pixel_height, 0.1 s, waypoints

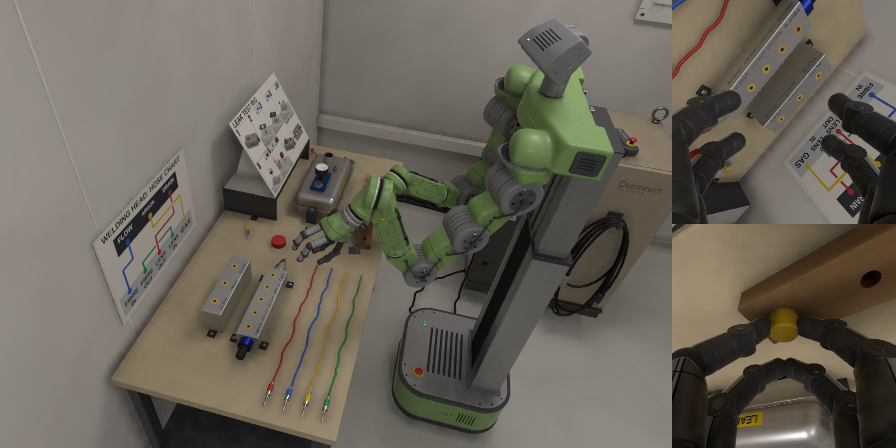R 175 1091 1270, -32 91 25, -61 0 -79, 15, tips 18 -15 145, 18 16 145, -18 5 145, -18 -5 145. L -11 885 882, -64 76 -10, -64 -60 -49, 64, tips 18 40 147, 18 -40 147, -18 -39 146, -18 39 146. Base. Camera 1136, 5 66 75, 100 -7 0

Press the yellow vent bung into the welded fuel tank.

R363215064500500500485t500522489i500470484m500471481r500530481 L308253251499500499501t500500500i500500500m500500500r500500500 B501501500
